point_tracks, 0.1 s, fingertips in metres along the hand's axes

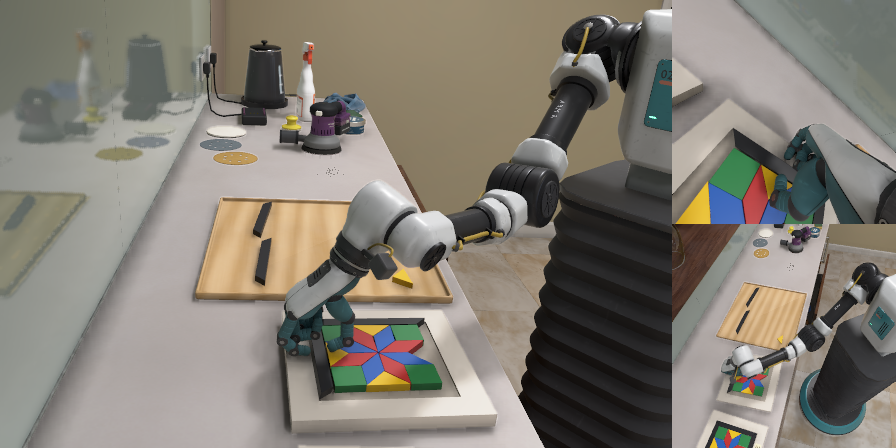R -23 184 914, 9 91 39, -99 13 -8, 12, tips 17 28 106, 18 66 108, 6 43 74, -10 41 64, -22 39 58. Base. Camera 548, 6 -92 -38
0: (309.5, 278.3, 0.867)
1: (329.7, 351.2, 0.916)
2: (307.4, 354.6, 0.913)
3 thumb: (0.017, 0.028, 0.106)
4 index: (0.018, 0.066, 0.108)
5 middle: (0.006, 0.043, 0.074)
6 ring: (-0.010, 0.041, 0.064)
7 little: (-0.022, 0.039, 0.058)
base: (0.000, 0.000, 0.000)

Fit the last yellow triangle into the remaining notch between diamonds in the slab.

0: (309.7, 277.2, 0.867)
1: (330.1, 350.1, 0.915)
2: (307.4, 353.6, 0.913)
3 thumb: (0.017, 0.028, 0.107)
4 index: (0.018, 0.065, 0.108)
5 middle: (0.007, 0.044, 0.073)
6 ring: (-0.010, 0.041, 0.065)
7 little: (-0.021, 0.039, 0.059)
